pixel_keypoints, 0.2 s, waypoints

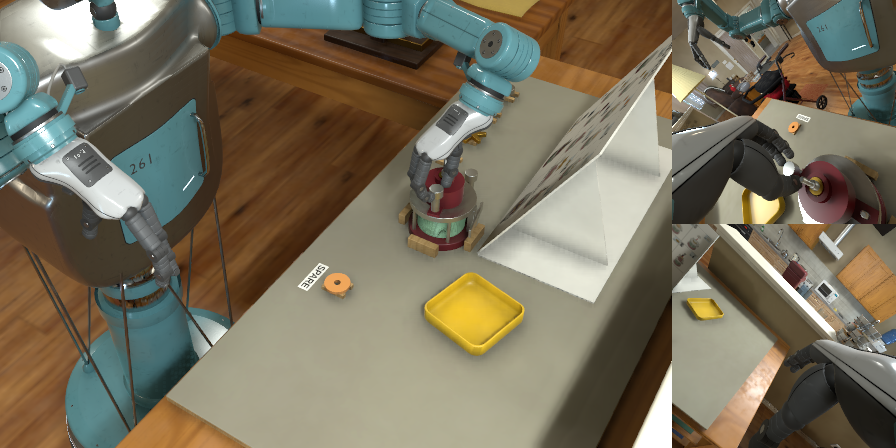R -228 28 902, 3 73 68, 83 36 -42, 96, tips 15 -12 123, 21 106 124, 4 106 125. L 151 -58 1240, 3 73 68, 79 -43 43, 24, tips 15 -27 125, 24 -67 125, 6 -67 125. Base. Camera 944, -3 -73 -68

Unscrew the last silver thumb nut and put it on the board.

R268409499t500500500 L604345501610432501587452499t500500500i500500500m500500501 B500500500
